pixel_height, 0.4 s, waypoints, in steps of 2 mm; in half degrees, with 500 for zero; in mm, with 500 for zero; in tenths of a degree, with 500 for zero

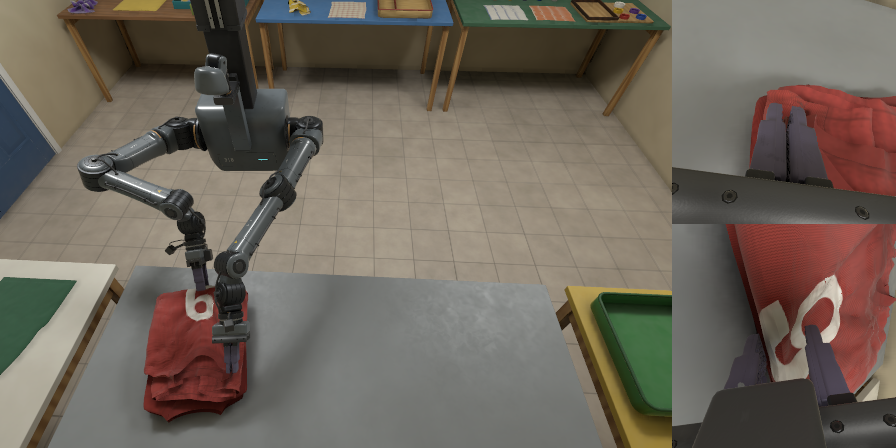R -445 1065 637, 15 69 -71, 11 -72 -68, 36. L -295 1052 365, 4 59 -81, -100 0 -5, 6. Base. Camera 1937, 0 76 65, 100 0 0

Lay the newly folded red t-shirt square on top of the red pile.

R201282440 L231366442500500500497
